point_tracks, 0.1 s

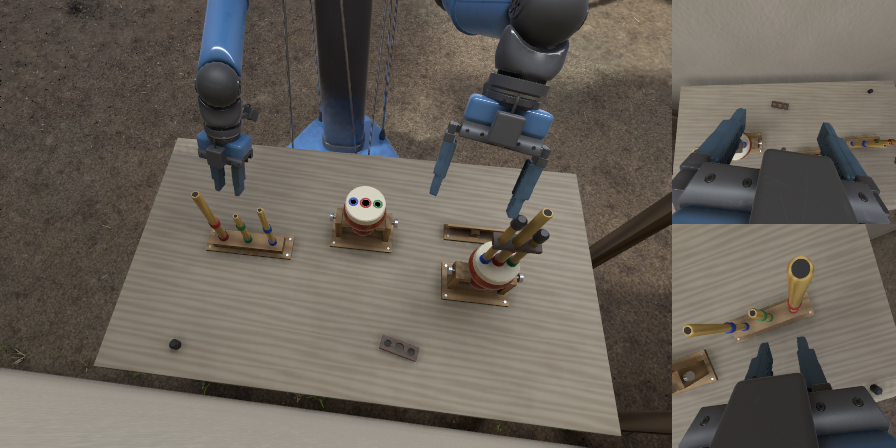R -228 -82 832, -10 72 68, -96 -26 14, 34. L 186 -38 522, -21 88 43, -94 -30 17, 94. Base. Camera 881, -2 -43 -90
0: (223.2, 135.6, 0.750)
1: (240.3, 187.8, 0.828)
2: (217.1, 181.5, 0.836)
10: (509.2, 104.6, 0.471)
11: (432.0, 182.6, 0.532)
12: (516.5, 207.2, 0.513)
base: (0.000, 0.000, 0.000)

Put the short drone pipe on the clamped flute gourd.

0: (235.2, 147.4, 0.756)
1: (249.7, 199.7, 0.831)
2: (226.8, 193.1, 0.839)
10: (509.5, 104.4, 0.470)
11: (432.1, 182.5, 0.531)
12: (516.7, 207.1, 0.512)
